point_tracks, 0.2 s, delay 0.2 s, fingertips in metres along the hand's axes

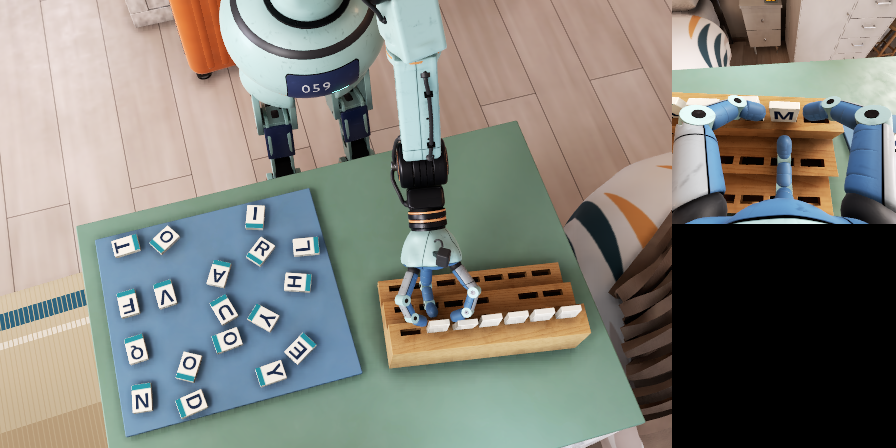R 161 154 1226, 11 99 10, -90 5 42, 43, tips 0 -30 133, 27 16 133, -24 14 131. Base. Camera 1291, 0 -41 -91
0: (429.0, 245.4, 1.214)
1: (455.5, 320.0, 1.213)
2: (417.2, 320.0, 1.239)
3 thumb: (0.000, -0.030, 0.133)
4 index: (0.027, 0.016, 0.133)
5 middle: (-0.024, 0.014, 0.131)
base: (0.000, 0.000, 0.000)

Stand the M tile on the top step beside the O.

0: (428.9, 242.2, 1.211)
1: (455.4, 316.9, 1.211)
2: (417.1, 316.9, 1.237)
3 thumb: (0.000, -0.029, 0.133)
4 index: (0.026, 0.015, 0.133)
5 middle: (-0.025, 0.015, 0.133)
